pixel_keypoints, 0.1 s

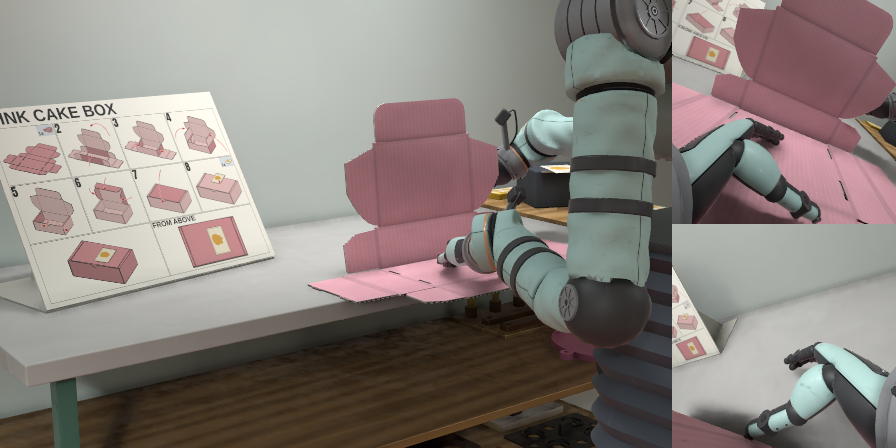R 193 -35 1751, -61 56 -57, -51 27 81, 81, tips 18 -9 103, 18 89 104, 4 90 105. L 222 52 1566, 50 23 83, 86 -2 -51, 81, tips 12 11 103, 18 -89 104, 5 -90 105. Base. Camera 385, -2 -98 -20

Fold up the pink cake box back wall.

R652426489634474490596494491t497496498i500500500m500499500 L613533502675557502619560500t500500500i500500500m485512500 B500500500
